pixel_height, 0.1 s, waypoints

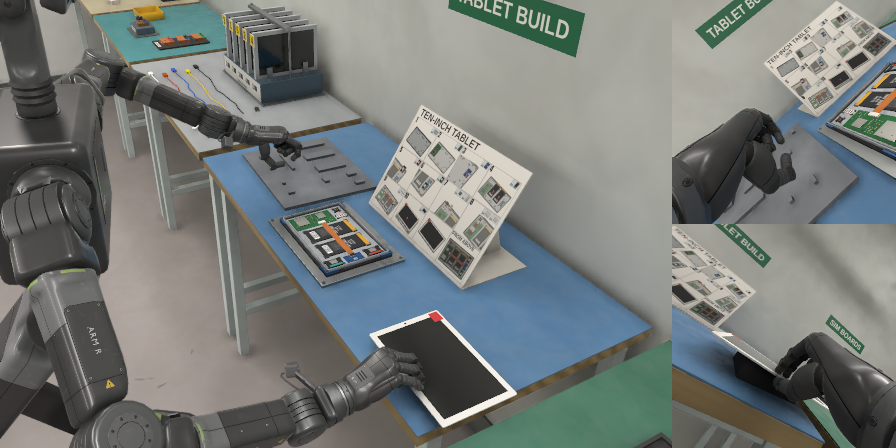R 134 837 798, 73 56 39, 49 -83 27, 3, tips 15 36 124, 21 54 125, 4 55 126, -13 52 123, -28 51 110. L -116 775 1478, 46 88 6, -87 47 -13, 7, tips 17 -31 106, 18 -63 108, 6 -43 74, -10 -40 66, -21 -39 59. Base. Camera 878, 0 55 84, 100 -1 0

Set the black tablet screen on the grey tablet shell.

R407372043500500502497t502521492i499491496m500493497r501494498l500501500 L289163103500500500501t500501501i500500500m500500500r500500500l499500500 B500500500
